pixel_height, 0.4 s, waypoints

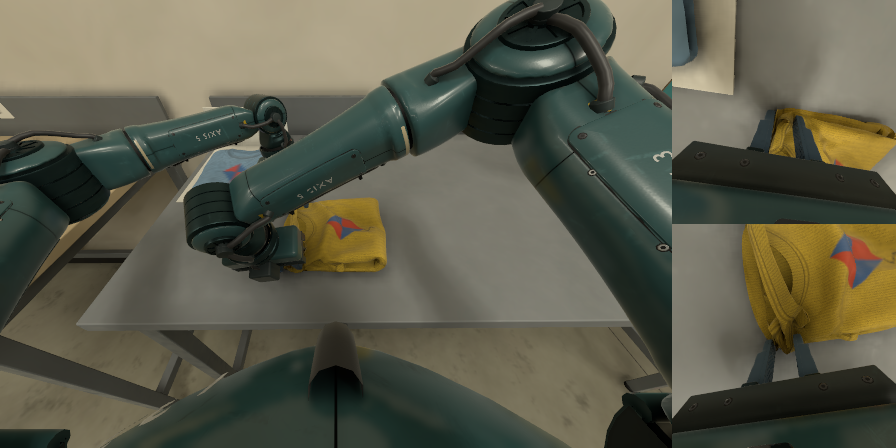R -89 362 254, 17 92 36, 98 -19 2, 26. L -92 363 434, 18 98 -3, 98 -18 1, 27. Base. Head 0 45. Camera 380, 0 71 71, 100 0 0

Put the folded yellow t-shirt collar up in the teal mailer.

R291263018500500492490 L299202016500500493490
